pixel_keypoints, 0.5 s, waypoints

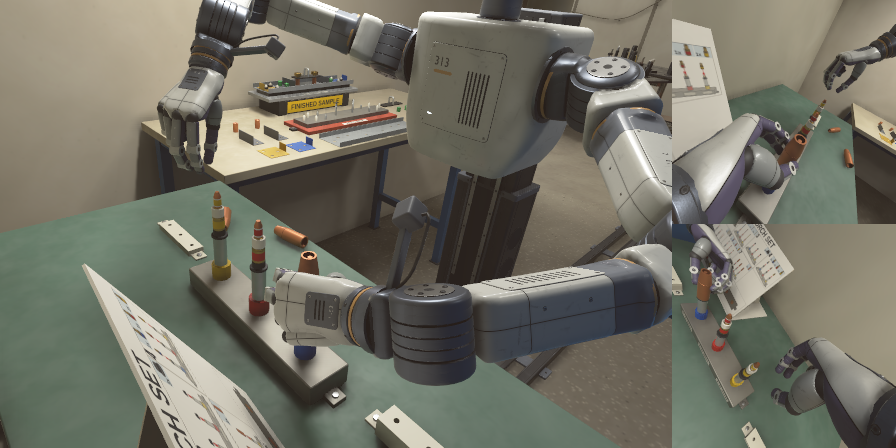R -214 -101 716, -8 88 47, -32 43 -84, 22, tips 15 28 124, 24 65 126, 6 65 125, -9 40 66, -21 39 59. L -34 79 573, -6 5 100, 100 7 6, 19, tips 20 -31 124, 26 -67 125, 5 -65 125, -10 -43 56, -22 -42 51. Base. Camera 502, 7 -88 -48

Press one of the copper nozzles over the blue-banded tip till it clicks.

R360288500372399497358409503t500499499i500500500m500500500r500500500l500500500 L473601497483589497463588498t502462481i495520493m500520490r500500500l501500500 B500500500
